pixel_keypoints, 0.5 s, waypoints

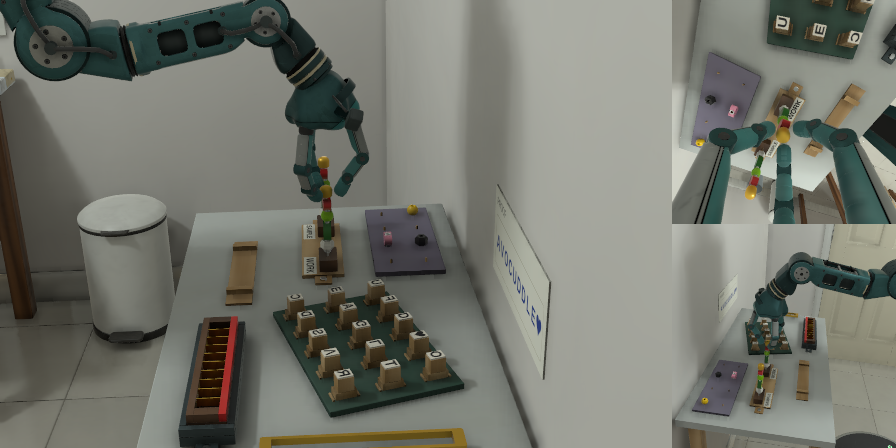R -16 -53 1310, 3 92 40, -100 1 5, 25, tips 0 -21 153, 18 11 153, -18 10 153. Base. Camera 601, -3 -92 -40

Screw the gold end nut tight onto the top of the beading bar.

R485318501494442500480442500t500505499i495497499m505497499 B500500500
